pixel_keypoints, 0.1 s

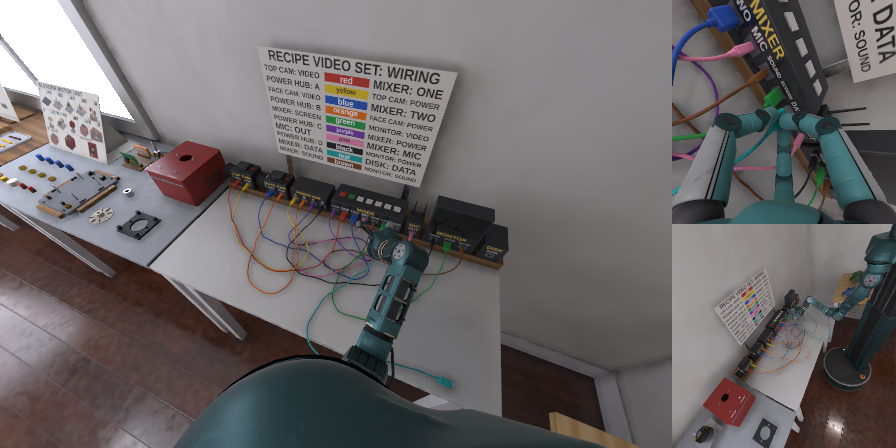R 168 25 812, 27 -31 91, 90 -26 -35, 7, tips 0 -16 152, 2 1 147, -14 8 152. Base. Head -18 50. Camera 734, 0 -65 -76

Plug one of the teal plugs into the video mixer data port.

R549533518552514513557512517t500512495i495497497m514491492 B500500500
